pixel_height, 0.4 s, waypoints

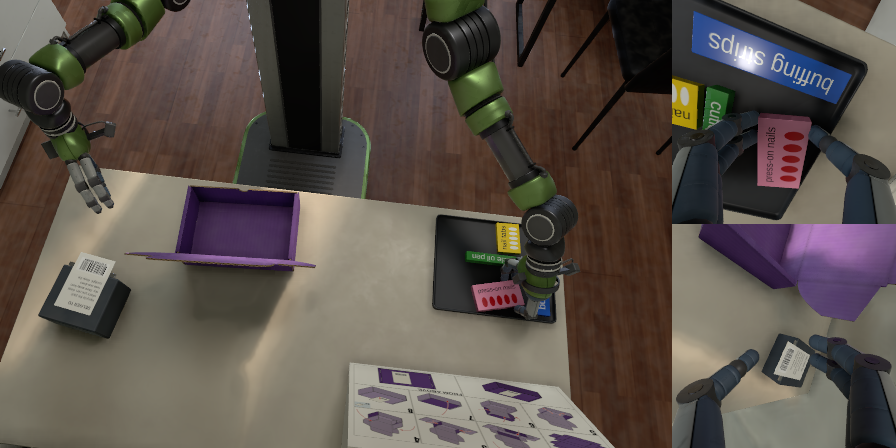R -431 873 421, 32 71 -63, 32 -71 -63, 55, tips 0 -36 145, 12 35 147, -12 36 147. L 401 1013 276, 0 100 0, 13 0 -99, 51, tips 0 34 145, 12 -34 146, -12 -34 147. Base. Camera 1034, 2 92 39, 100 -2 0

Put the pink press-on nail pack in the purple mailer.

R102197161500500500501t500500500i500500500m500500500 L517289041500500500485t500493499i500507499m500507499 B500500500
